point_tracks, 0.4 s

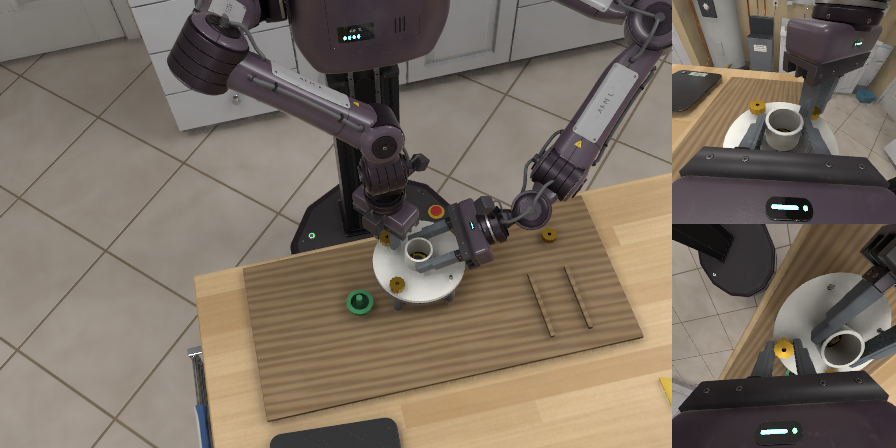R 93 24 1464, 8 52 85, 76 52 -39, 27. L 148 51 1431, -90 36 27, -18 -83 53, 49. Base. Camera 1366, -8 -52 -85
0: (384.1, 200.2, 1.362)
1: (376.2, 229.4, 1.474)
2: (396.3, 242.9, 1.455)
10: (482.3, 227.4, 1.400)
11: (414.1, 235.1, 1.450)
12: (423.1, 268.3, 1.413)
base: (0.000, 0.000, 0.000)

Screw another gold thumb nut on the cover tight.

0: (384.0, 200.0, 1.362)
1: (386.6, 231.3, 1.469)
2: (386.0, 240.7, 1.459)
10: (482.2, 227.4, 1.400)
11: (414.6, 237.2, 1.447)
12: (422.3, 265.7, 1.416)
